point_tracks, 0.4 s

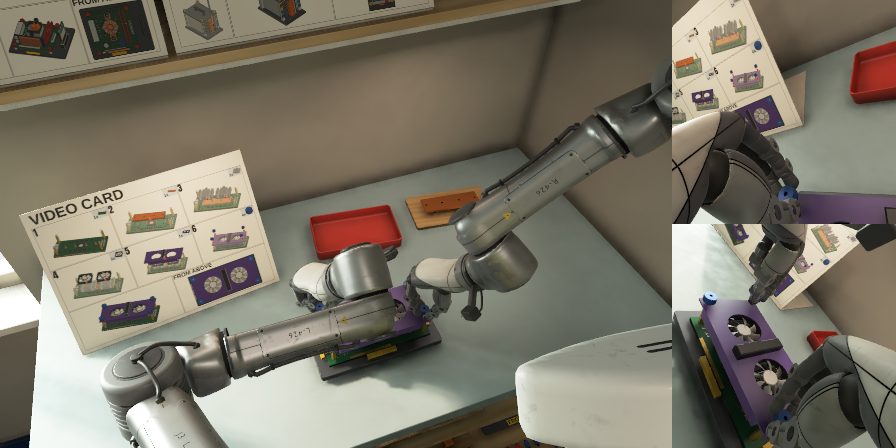R 170 164 984, 3 70 72, -79 -42 44, 6, tips 17 42 133, 25 62 135, 6 66 135, -11 46 60. L -29 158 996, 3 70 72, 79 42 -45, 8, tips 17 -40 133, 25 -65 135, 6 -63 135, -11 -46 60. Base. Camera 1734, -3 -70 -72
0: (431.2, 269.4, 0.898)
1: (430.7, 313.0, 0.978)
2: (418.6, 306.0, 0.989)
3: (0.017, 0.042, 0.133)
4: (0.025, 0.062, 0.135)
5: (0.006, 0.066, 0.135)
6: (-0.011, 0.046, 0.060)
10: (316.4, 265.6, 0.910)
11: (325.6, 309.2, 0.990)
12: (314.4, 302.2, 1.002)
13: (0.017, -0.040, 0.133)
14: (0.025, -0.065, 0.135)
15: (0.006, -0.063, 0.135)
16: (-0.011, -0.046, 0.060)
base: (0.000, 0.000, 0.000)

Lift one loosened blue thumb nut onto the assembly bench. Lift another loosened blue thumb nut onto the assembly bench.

0: (430.8, 269.8, 0.897)
1: (429.0, 312.5, 0.978)
2: (419.7, 307.2, 0.987)
3: (0.014, 0.057, 0.127)
4: (0.025, 0.058, 0.133)
5: (0.007, 0.055, 0.130)
10: (316.4, 265.6, 0.910)
11: (324.1, 308.3, 0.991)
12: (315.9, 303.1, 1.000)
13: (0.015, -0.054, 0.128)
14: (0.024, -0.058, 0.132)
15: (0.006, -0.055, 0.131)
